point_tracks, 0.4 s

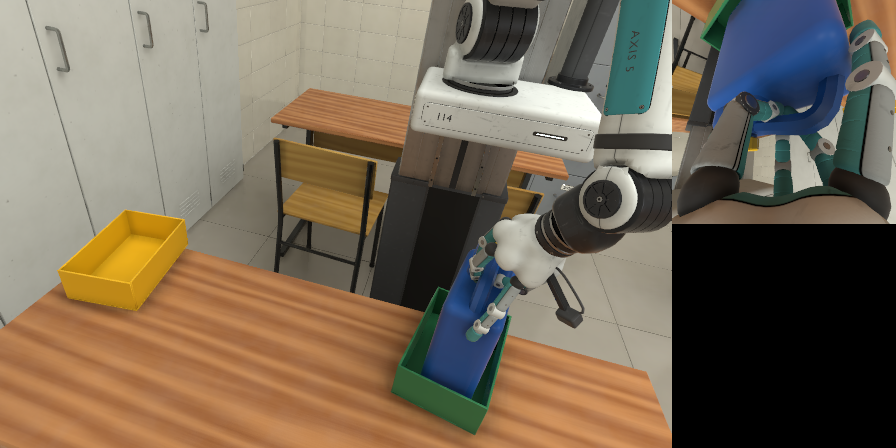R 227 77 657, -32 41 85, -77 -64 2, 0, tips 0 -13 143, 97 -31 141, 6 -3 143, -4 1 144, -94 -28 143. Camera 649, 9 -82 -56
0: (535.2, 244.1, 0.555)
1: (484.4, 276.3, 0.657)
2: (474.4, 268.0, 0.657)
3: (0.000, -0.013, 0.143)
4: (0.097, -0.031, 0.141)
5: (0.006, -0.003, 0.143)
6: (-0.004, 0.001, 0.144)
7: (-0.094, -0.028, 0.143)

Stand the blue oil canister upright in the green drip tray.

0: (535.8, 246.4, 0.549)
1: (485.0, 279.0, 0.651)
2: (474.5, 270.4, 0.651)
3: (0.000, -0.014, 0.143)
4: (0.098, -0.031, 0.141)
5: (0.006, -0.003, 0.142)
6: (-0.005, 0.001, 0.144)
7: (-0.092, -0.029, 0.144)
